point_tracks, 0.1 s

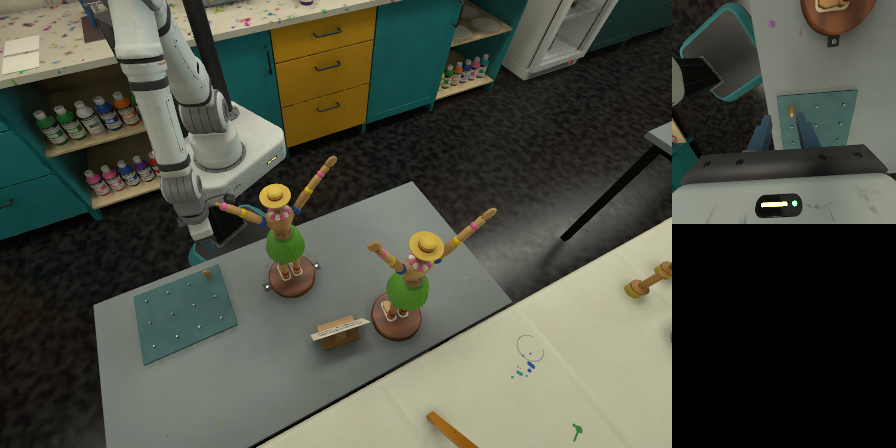R -345 48 918, -5 58 81, 44 74 -51, 35. Base. Camera 1662, 1 -57 -82
0: (194.6, 213.9, 0.821)
1: (205.0, 233.0, 0.932)
2: (210.0, 248.6, 0.904)
base: (0.000, 0.000, 0.000)

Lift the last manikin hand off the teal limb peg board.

0: (188.8, 232.5, 0.850)
1: (200.7, 248.3, 0.962)
2: (205.5, 263.9, 0.934)
